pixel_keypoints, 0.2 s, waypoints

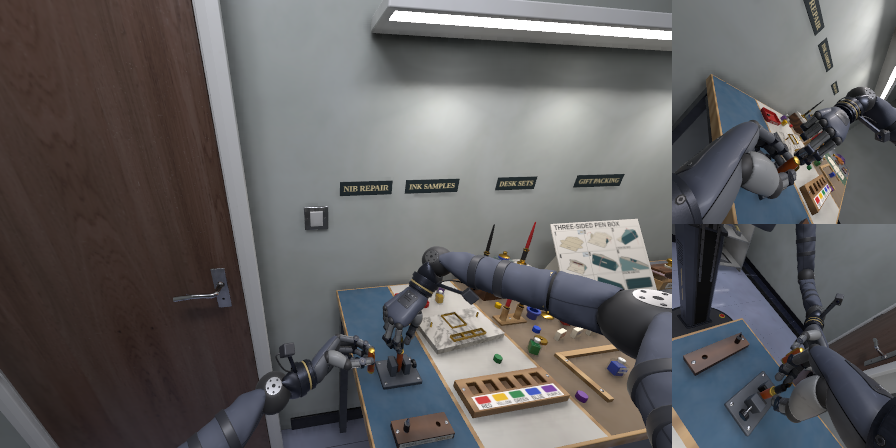R 164 295 572, 0 93 36, -88 17 -45, 19, tips 15 29 125, 24 64 126, 6 64 125, -10 40 66, -22 39 60. L 77 310 547, 99 9 -9, -11 36 -93, 12, tips 15 -32 124, 21 -58 125, 4 -59 125, -12 -56 121, -27 -55 109. Base. Camera 592, 0 -93 -36

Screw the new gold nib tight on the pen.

R570617500566669507562682494t500500500m500500500r500500500l500500500 L482683500531698510531687490t500489497i499508497m500503499r500501499l500500500 B500500500
